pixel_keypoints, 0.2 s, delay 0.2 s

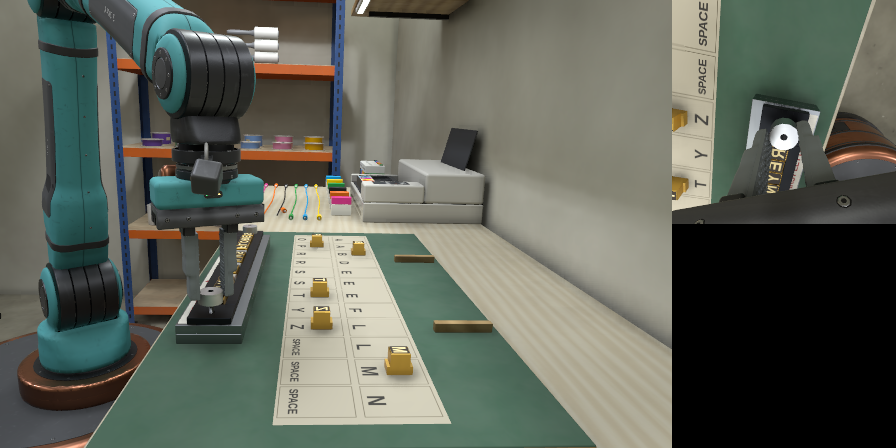R -140 68 546, -3 97 22, -89 8 -45, 26. Camera 263, 3 -97 -22

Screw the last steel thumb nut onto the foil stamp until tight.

R371442503384599493366602514
